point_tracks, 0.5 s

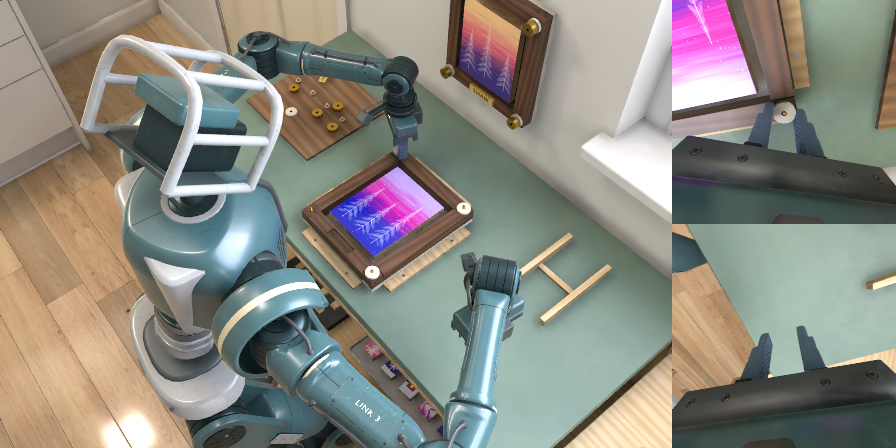R 252 202 1243, 7 58 81, 86 -45 25, 33. L 142 -169 1600, 7 60 80, -21 -77 60, 27. Base. Camera 1261, -7 -59 -81
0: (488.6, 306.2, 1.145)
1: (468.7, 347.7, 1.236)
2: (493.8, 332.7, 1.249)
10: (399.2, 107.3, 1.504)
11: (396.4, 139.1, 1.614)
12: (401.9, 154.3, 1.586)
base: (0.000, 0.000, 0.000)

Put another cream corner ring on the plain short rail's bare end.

10: (399.1, 110.0, 1.511)
11: (396.9, 142.9, 1.618)
12: (401.4, 155.3, 1.595)
